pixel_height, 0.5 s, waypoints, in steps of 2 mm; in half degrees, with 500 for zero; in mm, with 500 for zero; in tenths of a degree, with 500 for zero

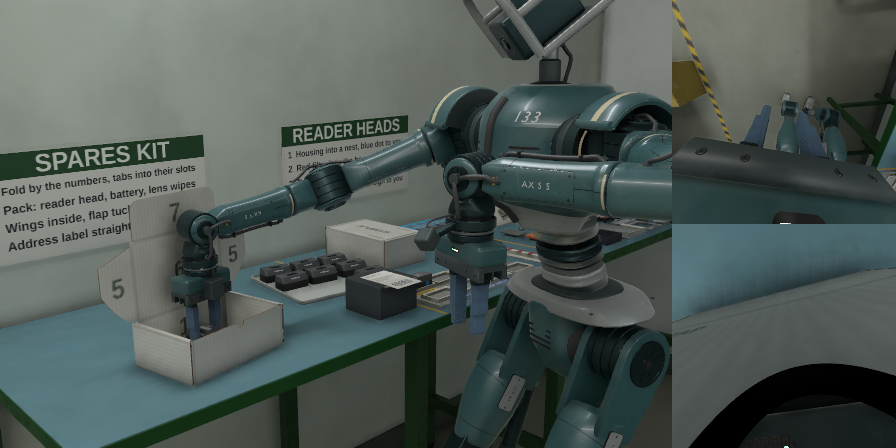R -262 507 1309, 1 100 0, 61 -1 79, 40. L 181 365 972, -1 100 0, -40 0 92, 36. Base. Camera 1346, 0 22 98, 100 2 0

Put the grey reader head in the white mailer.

R204337415500500500496 L467319491 B500500500
